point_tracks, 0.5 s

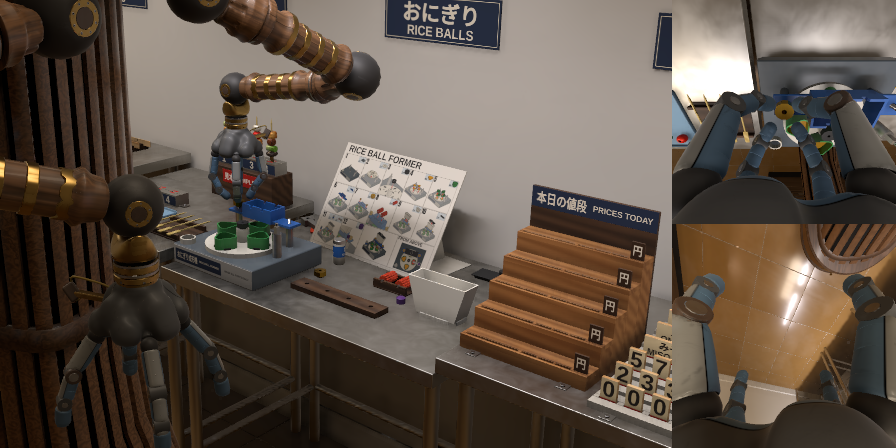R -264 243 1262, -1 95 32, 92 -12 37, 195, tips 0 -110 179, 109 0 179, 0 109 179, -109 0 179. L -262 -84 2444, -1 95 33, 100 -1 6, 40, tips 0 30 179, 30 0 179, 0 -30 179, -30 0 179. Base. Camera 883, 1 -95 -33
0: (138.8, 319.7, 1.223)
1: (63.8, 413.8, 1.223)
2: (219.4, 384.5, 1.302)
3: (0.000, -0.110, 0.179)
4: (0.109, 0.000, 0.179)
5: (0.000, 0.109, 0.179)
6: (-0.109, 0.000, 0.179)
10: (236.1, 148.4, 2.405)
11: (248.5, 191.8, 2.446)
12: (226.0, 191.9, 2.442)
13: (0.000, 0.030, 0.179)
14: (0.030, 0.000, 0.179)
15: (0.000, -0.030, 0.179)
16: (-0.030, 0.000, 0.179)
base: (0.000, 0.000, 0.000)

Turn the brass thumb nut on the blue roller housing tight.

0: (138.8, 319.7, 1.223)
1: (63.9, 413.8, 1.223)
2: (219.4, 384.3, 1.302)
10: (236.2, 147.7, 2.405)
11: (243.7, 190.2, 2.453)
12: (230.9, 192.2, 2.434)
13: (0.000, 0.018, 0.179)
14: (0.018, 0.000, 0.179)
15: (0.000, -0.018, 0.179)
16: (-0.018, 0.000, 0.179)
